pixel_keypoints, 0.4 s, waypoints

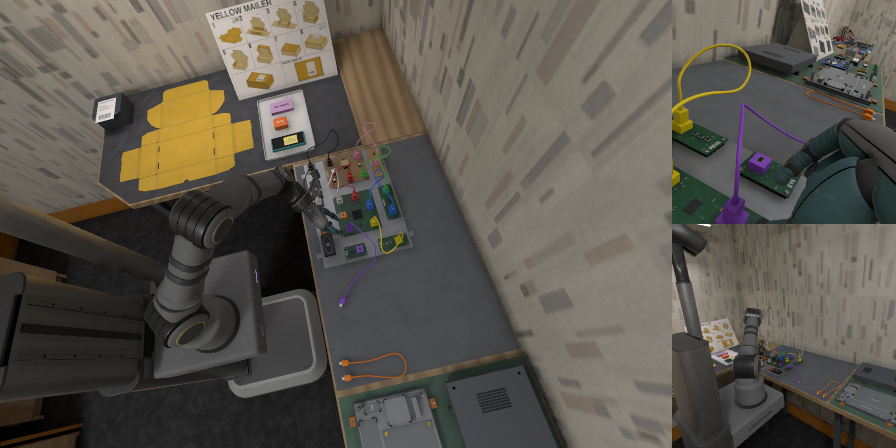R 6 3 914, 66 23 72, 27 82 -51, 20, tips 15 17 104, 13 63 105, 5 36 56. Base. Camera 903, -12 -39 -91

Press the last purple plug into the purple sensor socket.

R471466375492483405499502395t499497500i500502500m500500506 B500500500
